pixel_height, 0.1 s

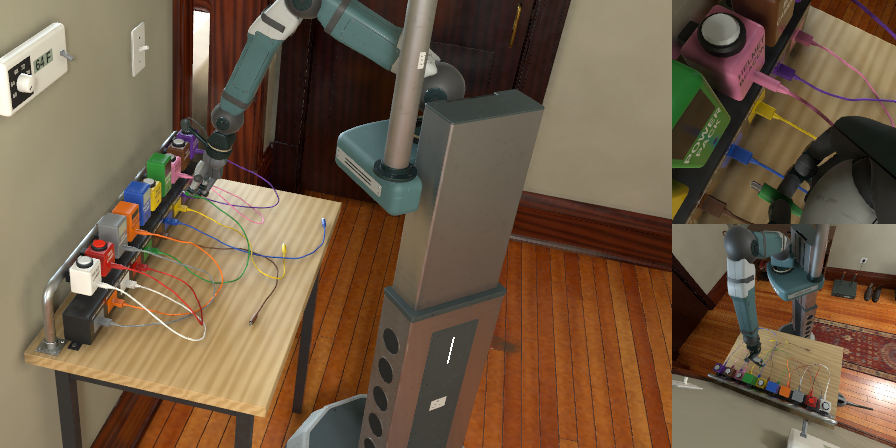R -234 1084 1696, -43 74 -52, 21 63 74, 0, tips 18 36 106, 19 55 108, 7 45 63. Base. Camera 1216, 6 55 83, 99 -11 0

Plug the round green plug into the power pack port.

R184196127498508497500t501511494i502490494m500500500
